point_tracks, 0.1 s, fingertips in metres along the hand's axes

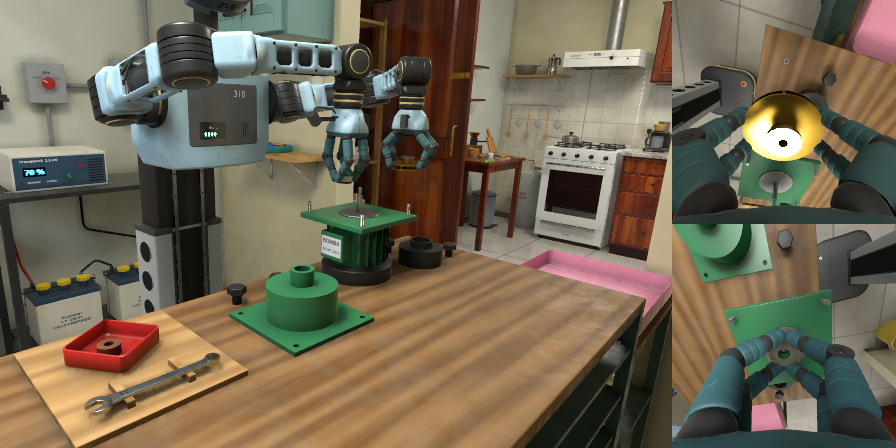R 18 -100 973, -4 97 25, -57 -23 79, 0, tips 20 -6 129, 19 8 130, -19 7 129, -19 -7 130. L 177 -146 1172, -3 97 25, 86 15 -48, 63, tips 19 39 123, 19 -41 126, -19 -40 126, -19 38 125. Base. Camera 1253, 3 -97 -25
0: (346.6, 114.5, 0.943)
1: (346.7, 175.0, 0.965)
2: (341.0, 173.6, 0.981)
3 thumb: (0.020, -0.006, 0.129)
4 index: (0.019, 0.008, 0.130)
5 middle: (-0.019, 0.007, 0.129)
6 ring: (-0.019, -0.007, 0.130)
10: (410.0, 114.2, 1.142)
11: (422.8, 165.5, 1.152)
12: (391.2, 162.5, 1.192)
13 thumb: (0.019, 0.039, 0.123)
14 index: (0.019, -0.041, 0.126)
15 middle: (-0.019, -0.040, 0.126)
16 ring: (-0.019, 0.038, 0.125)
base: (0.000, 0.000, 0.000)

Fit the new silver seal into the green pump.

0: (361.5, 116.3, 0.970)
1: (362.1, 175.2, 0.992)
2: (356.3, 173.8, 1.008)
3 thumb: (0.018, 0.003, 0.126)
4 index: (0.019, -0.008, 0.121)
5 middle: (-0.019, -0.007, 0.122)
6 ring: (-0.019, 0.008, 0.122)
10: (409.9, 113.7, 1.142)
11: (419.8, 164.7, 1.155)
12: (393.9, 162.2, 1.189)
13 thumb: (0.019, 0.027, 0.120)
14 index: (0.022, -0.021, 0.123)
15 middle: (-0.017, -0.020, 0.122)
16 ring: (-0.019, 0.020, 0.122)
